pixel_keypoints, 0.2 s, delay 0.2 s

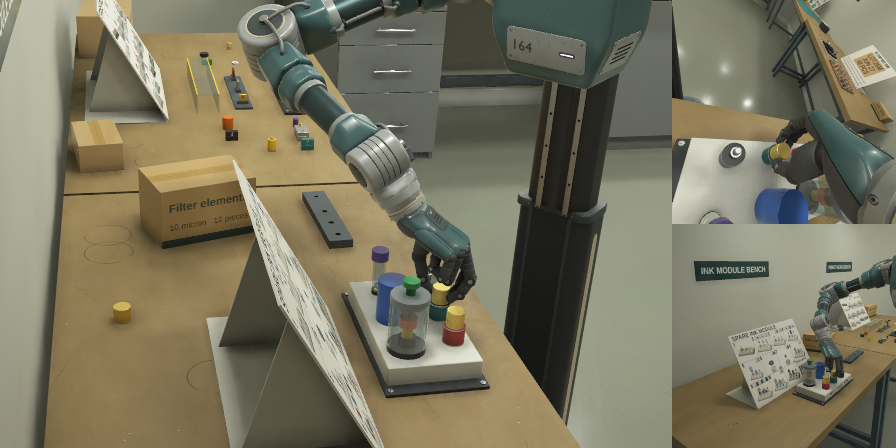R 155 97 1489, -5 90 42, 96 16 -23, 22, tips 16 30 124, 24 67 126, 6 67 125, -10 43 55, -22 42 51. Base. Camera 803, 5 -90 -43

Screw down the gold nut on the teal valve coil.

R610487499590602488614589512t499495500i499501500m500503500r500500500l501500500 B500500500
